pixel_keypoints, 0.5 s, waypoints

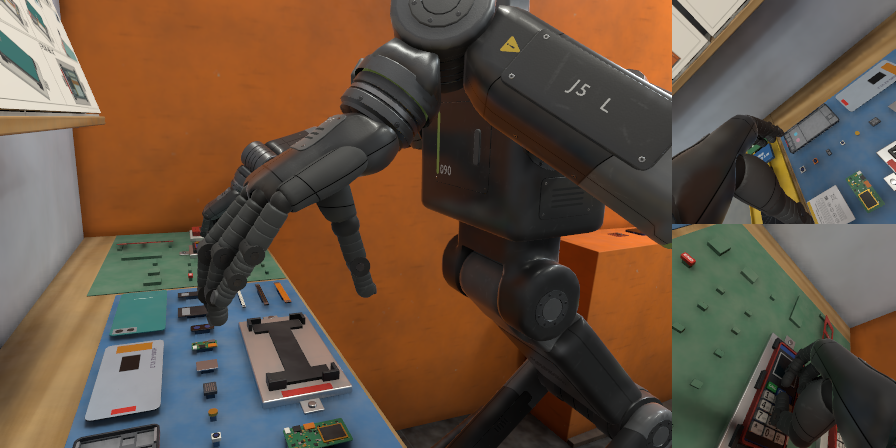R -273 47 1070, 0 92 38, -97 10 -24, 2, tips 17 34 106, 19 57 108, 7 45 63, -10 43 56, -22 42 51. L -32 51 345, -2 97 23, 95 -5 30, 96, tips 15 12 123, 21 -106 124, 4 -106 125, -13 -107 122, -28 -104 102. Base. Camera 316, 3 -97 -23

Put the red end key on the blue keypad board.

R382452497390522496384523498t500501500i500503500m499499510r500496509l501497507 L459363501 B500500500
